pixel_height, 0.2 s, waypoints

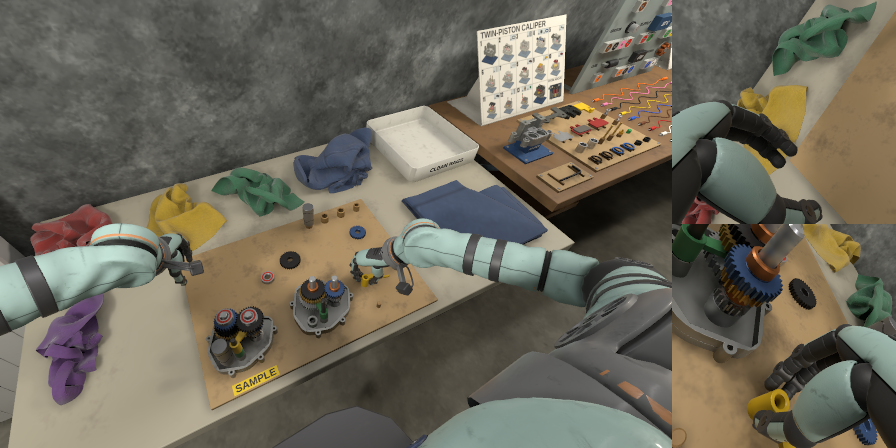R 77 653 409, 0 100 -1, -89 0 46, 16, tips 13 24 104, 20 53 106, 5 53 106. L -283 528 349, 0 100 0, 23 0 -97, 38, tips 12 -14 104, 20 -64 105, 5 -64 105. Base. Camera 688, 1 75 66, 100 -1 0

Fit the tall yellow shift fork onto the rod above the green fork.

R364279029500500500484t500503501i500494500m500494500 L183268160500500500499t500500500i500500500m500500500 B500500500
